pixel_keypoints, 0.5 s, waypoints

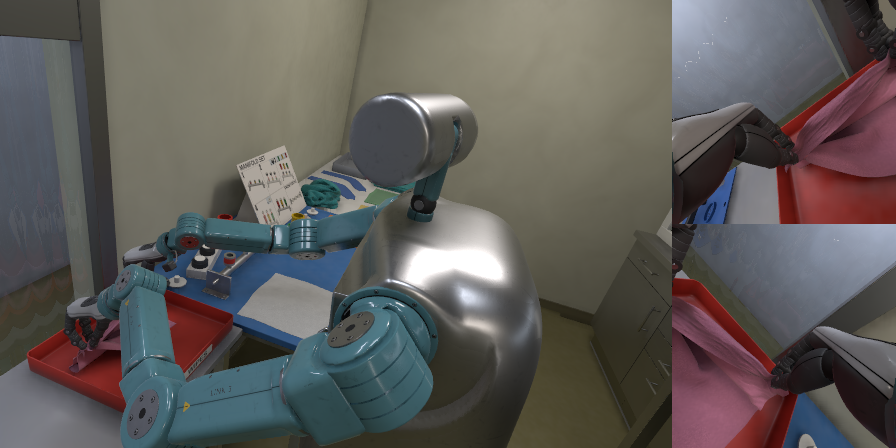R -501 154 982, -31 85 42, -94 -34 0, 0, tips 14 38 125, 22 51 125, 4 49 127. L -513 240 810, -30 85 42, 94 33 0, 0, tips 16 -38 126, 22 -52 126, 2 -49 126. Base. Camera 724, 17 -89 -41

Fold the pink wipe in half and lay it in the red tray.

R305529499305589499297585499t506537482i497479489m500487492 L256603501258672500249667500t503461481i496523488m504513492 B500500500
